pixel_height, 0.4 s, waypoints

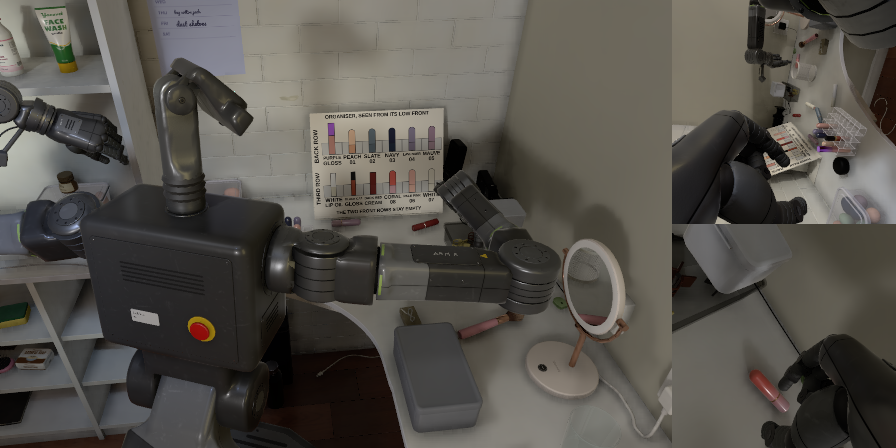R 364 771 944, 8 98 -20, 93 0 38, 20, tips 15 22 125, 16 71 126, 6 44 74, -10 40 66, -21 40 59. L -466 510 955, 25 80 54, -95 10 29, 20, tips 15 -22 125, 16 -71 126, 6 -43 74, -10 -40 66, -21 -39 59. Base. Camera 862, 0 58 82, 100 1 0

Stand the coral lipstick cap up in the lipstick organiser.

R507272060500514500501t500500500i500500500m500500500r500500500l500500500 L113159351500500500501t500500500i500500500m500500500r500500499l500500500
